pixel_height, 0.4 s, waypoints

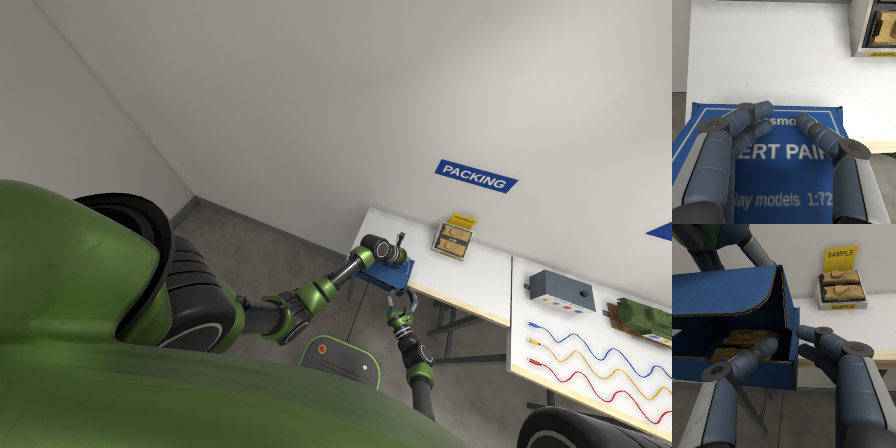R 260 877 253, 30 18 94, 95 0 -30, 21, tips 0 -16 144, 12 21 146, -12 23 146. L 246 852 401, 26 85 46, 87 0 -50, 25, tips 0 22 146, 12 -20 147, -12 -20 147. Base. Camera 964, 0 84 54, 100 0 0

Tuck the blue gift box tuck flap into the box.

R387293132500474500504t500494501i500499501m500498501 L394252111500500500501t500500500i500499500m500500500 B500500500
